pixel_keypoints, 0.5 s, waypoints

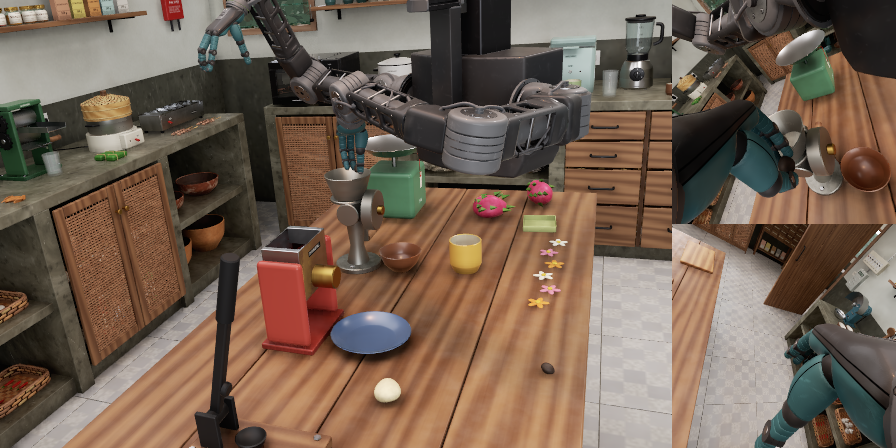R -278 -415 1638, 9 93 35, -77 29 -56, 96, tips 15 -12 123, 21 106 124, 4 106 125, -13 107 122. L 54 -138 1496, 10 91 39, 11 38 -92, 18, tips 15 -29 124, 21 -63 126, 4 -61 125, -12 -56 121. Base. Camera 1548, -9 -93 -35

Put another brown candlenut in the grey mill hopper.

R385186500411255500372264500 L508331564512402568511398558t501494499i499505499m500501499r500500500 B500500500
